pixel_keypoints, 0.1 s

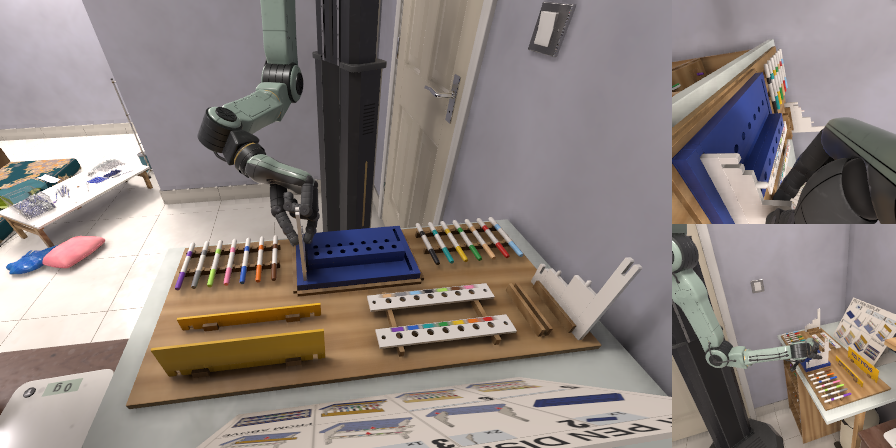R -68 23 605, 16 98 -13, 99 -17 -2, 0, tips 20 44 149, 22 69 150, 8 53 78, -13 51 69. Base. Camera 489, -1 -79 -62

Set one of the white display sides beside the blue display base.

R455427500457518500471515500t500494500i499506500m500499503r500499504 B500500500
